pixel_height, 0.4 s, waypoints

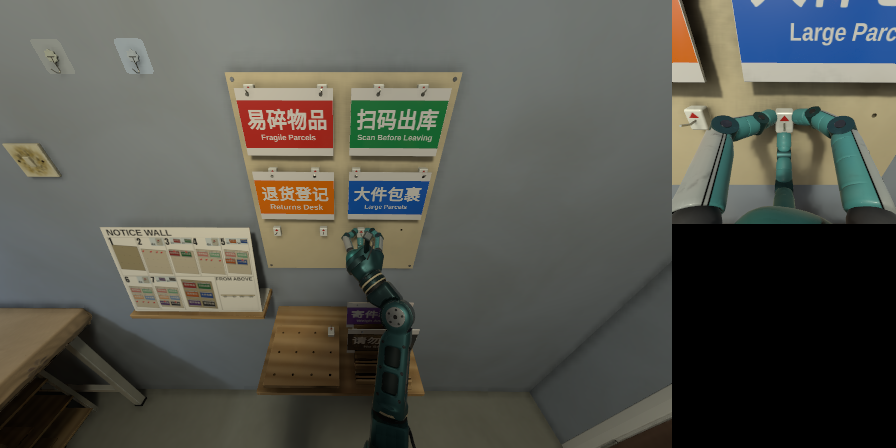R 71 377 522, 1 -3 100, 87 50 1, 20, tips 0 -18 152, 17 10 152, -16 9 152. Base. Head 86 33. Camera 734, 0 54 84, 100 0 0

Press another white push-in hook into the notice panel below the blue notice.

R359231356500500501485t500522488i473484481m527485483 B500500500
